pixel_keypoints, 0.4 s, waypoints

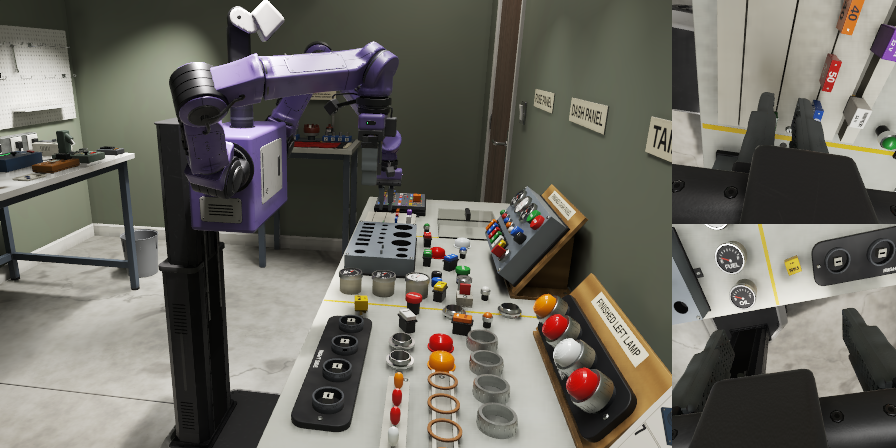R 73 -102 1093, -1 96 29, -17 28 -95, 94. L 163 -60 1761, -1 96 29, 99 6 -15, 18. Base. Camera 520, 1 -96 -29

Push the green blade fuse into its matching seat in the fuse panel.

R536335500 L548439485552494485541493485 B500500500
